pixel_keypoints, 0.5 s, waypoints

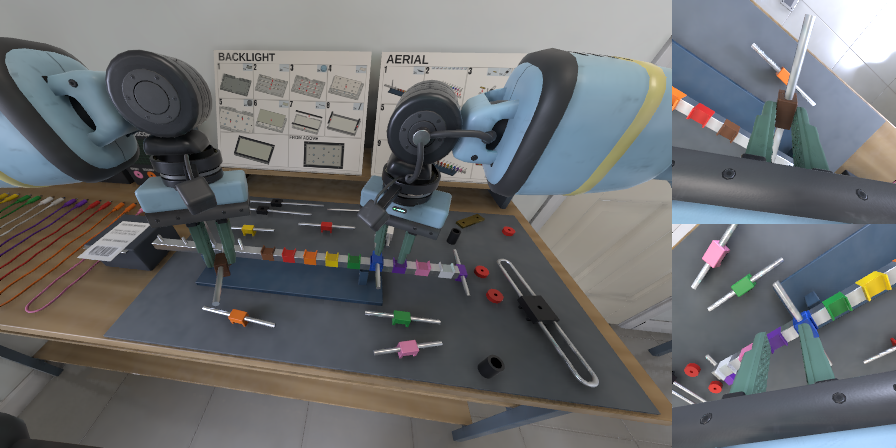R 93 46 379, 0 74 67, -89 -30 33, 29. L -173 47 336, -2 85 53, -95 15 -28, 17. Base. Camera 432, 0 -75 -67

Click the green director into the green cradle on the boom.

R590516472576613447564575502 L420410830423504763433506730 B500500500
